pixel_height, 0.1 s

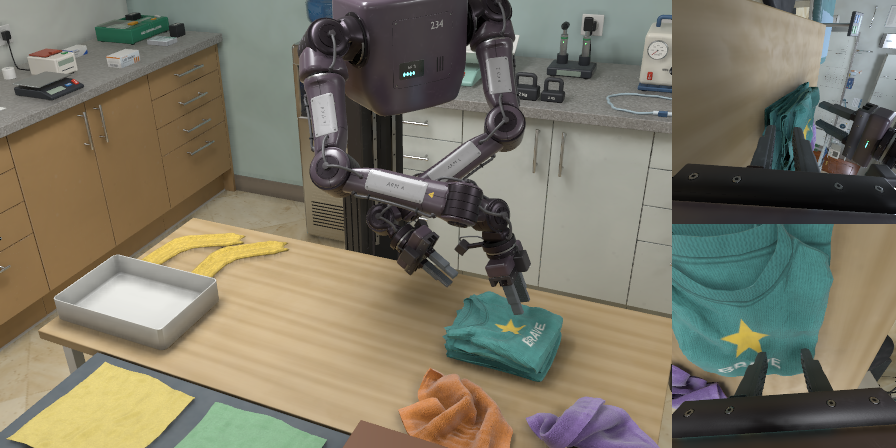R 342 894 1274, 33 93 -17, 46 0 89, 40. L 210 910 1409, 69 44 -58, 36 -90 -25, 20. Base. Camera 985, -2 47 88, 100 5 0

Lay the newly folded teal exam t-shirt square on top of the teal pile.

R517305095500500500500 L448276075 B500500500
